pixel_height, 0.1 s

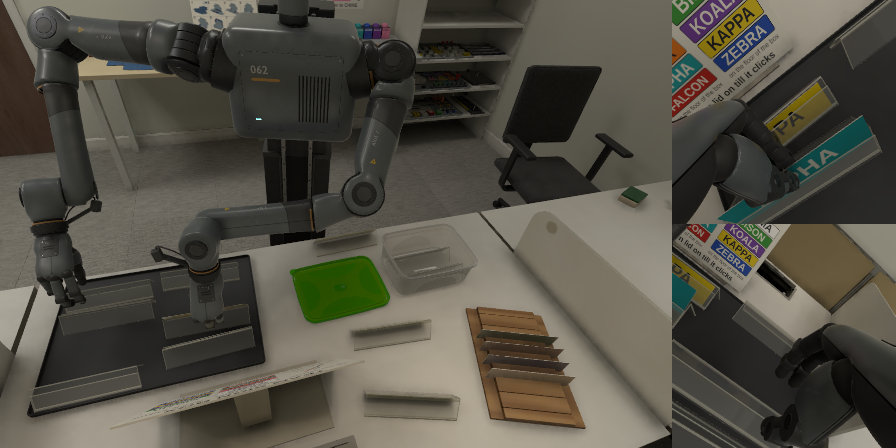R -538 708 501, 4 100 -8, 31 -9 -95, 43, tips 17 17 123, 26 76 124, 6 76 124, -13 40 66. L -259 754 487, -16 91 38, -23 -41 88, 0, tips 17 -38 124, 24 -52 125, 6 -53 123, -13 -52 122. Base. Camera 814, 5 68 73, 100 -7 0

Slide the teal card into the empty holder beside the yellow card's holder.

Rt500499500i500500500m500500500r500500500 Lt500502500i500499500m500498500r500498500 B500500500
